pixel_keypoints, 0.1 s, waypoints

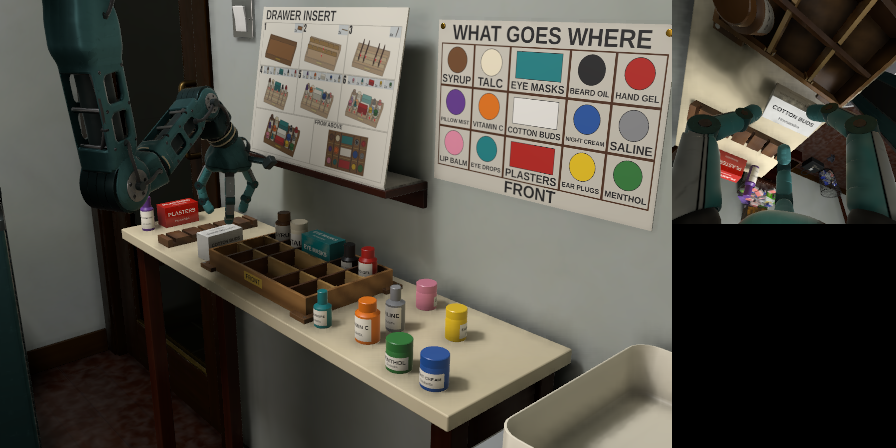R -227 -29 1465, -7 92 39, -73 22 -65, 61, tips 0 -39 152, 34 19 152, -34 19 153. Base. Camera 1335, -1 -95 -31

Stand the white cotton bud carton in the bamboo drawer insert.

R391400504404476503375487505t500500500i500499500m500500500 B500500500
